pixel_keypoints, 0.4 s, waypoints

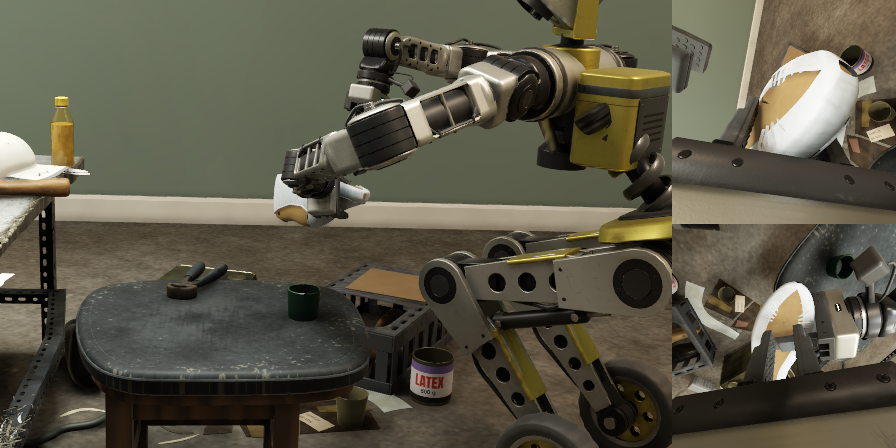R 44 -133 1803, -21 98 1, -38 -7 -92, 22. L 11 -50 1839, 34 21 91, -1 97 -22, 56. Camera 932, 5 -97 -25

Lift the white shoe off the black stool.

R526346503517440502509436502 L482436500504485501505434499
